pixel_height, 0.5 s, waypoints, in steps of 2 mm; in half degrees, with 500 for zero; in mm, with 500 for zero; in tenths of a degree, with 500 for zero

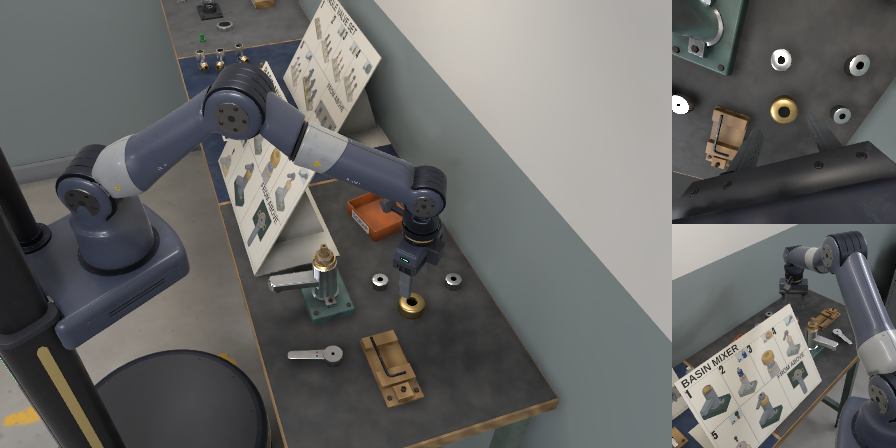R 147 898 785, 0 100 1, 54 -1 84, 64. Base. Camera 1870, 0 69 72, 100 1 0

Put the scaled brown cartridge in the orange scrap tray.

R401257514511536500489 B500500500
